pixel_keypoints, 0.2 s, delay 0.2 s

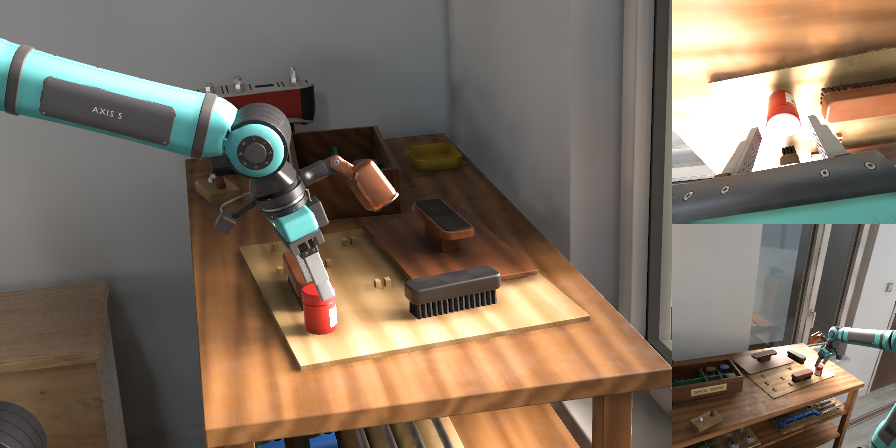R -26 80 1571, 34 85 39, -30 -30 91, 66. Base. Camera 1472, -7 -94 -33

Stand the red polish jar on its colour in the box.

R450489504489613504472582503 B500500500
